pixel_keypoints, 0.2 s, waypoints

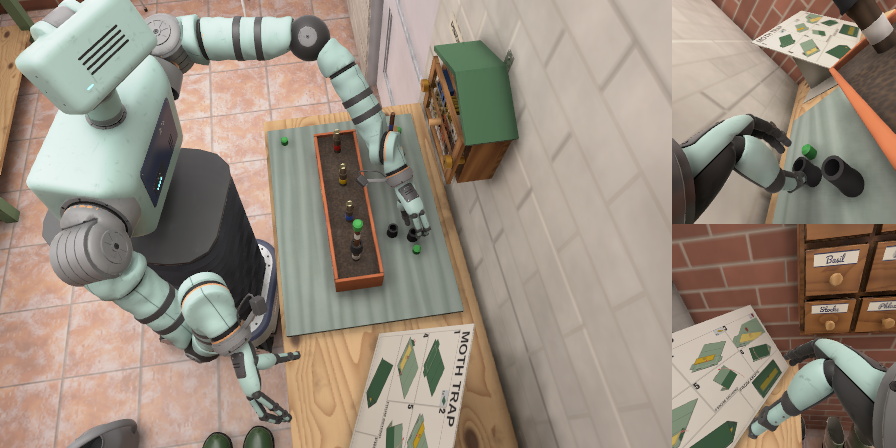R -77 270 775, 76 37 54, -14 90 -42, 81, tips 13 -10 103, 18 89 104, 3 90 105. L 185 9 1102, 21 69 69, -48 -54 69, 37, tips 13 -14 104, 20 -64 105, 5 -63 105. Base. Camera 1857, -2 -44 -90

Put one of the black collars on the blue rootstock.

R390718500 L571448500568493502584515498t500502501i501498501m500497501 B500500500
